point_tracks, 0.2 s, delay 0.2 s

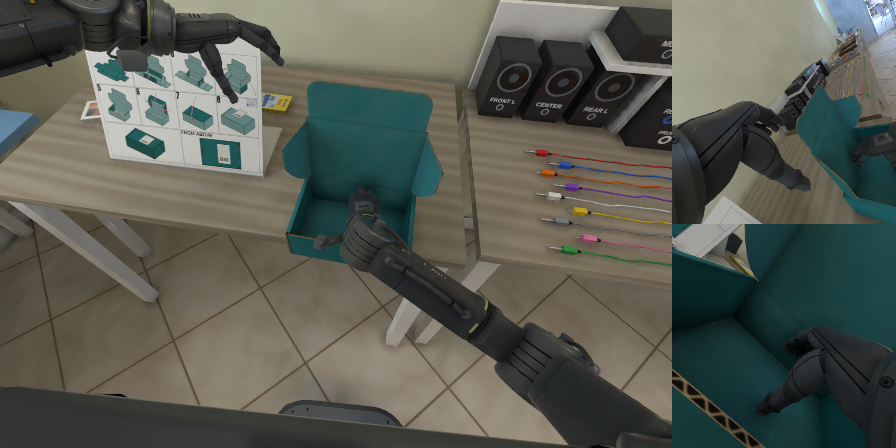R 43 -15 698, 0 27 96, 7 -96 27, 77, tips 13 -5 105, 18 84 105, 4 84 105, -10 84 102, -23 83 88. L -124 -223 478, 45 42 79, -79 60 12, 77, tips 12 5 104, 18 -84 105, 3 -84 105, -11 -84 102, -23 -84 88. Base. Head 5 55. Camera 1398, 0 -56 -83
0: (358.2, 197.6, 0.583)
1: (353.4, 237.6, 0.685)
2: (355.5, 195.8, 0.711)
3: (0.013, -0.005, 0.105)
4: (0.018, 0.084, 0.105)
5: (0.004, 0.084, 0.105)
6: (-0.010, 0.084, 0.102)
7: (-0.023, 0.083, 0.088)
10: (188.9, -1.5, 0.384)
11: (229.3, 97.1, 0.485)
12: (277.6, 54.8, 0.472)
13: (0.012, 0.005, 0.104)
14: (0.018, -0.084, 0.105)
15: (0.003, -0.084, 0.105)
16: (-0.011, -0.084, 0.102)
17: (-0.023, -0.084, 0.088)
base: (0.000, 0.000, 0.000)
head: (0.091, 0.968)

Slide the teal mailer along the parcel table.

0: (360.8, 177.8, 0.612)
1: (355.8, 218.4, 0.716)
2: (359.3, 179.0, 0.741)
7: (-0.023, 0.084, 0.088)
10: (191.7, -13.8, 0.367)
11: (228.1, 87.0, 0.476)
12: (279.8, 46.5, 0.463)
13: (0.012, 0.005, 0.105)
14: (0.017, -0.085, 0.105)
15: (0.004, -0.084, 0.105)
16: (-0.011, -0.085, 0.102)
17: (-0.023, -0.085, 0.088)
